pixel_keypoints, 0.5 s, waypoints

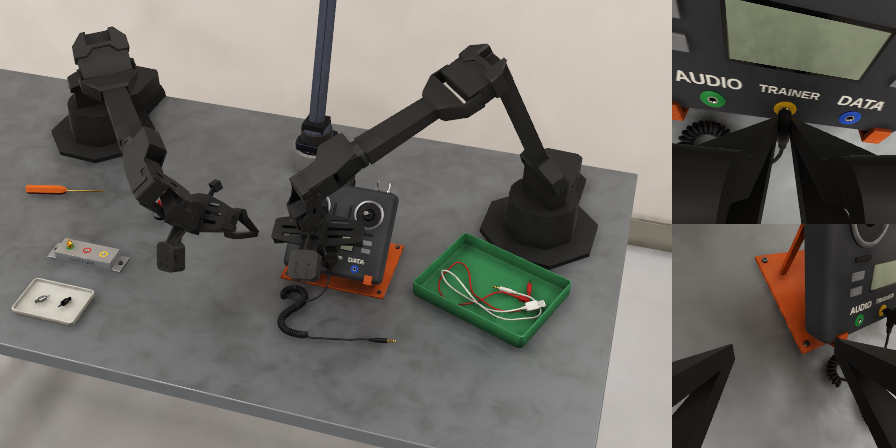R -164 13 1764, 65 35 68, 69 11 -72, 60. L -13 69 1741, 17 61 78, 97 4 -24, 7. Camera 1233, -2 -77 -64

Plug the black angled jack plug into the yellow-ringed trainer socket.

R354473500 L479496501498559502486558501
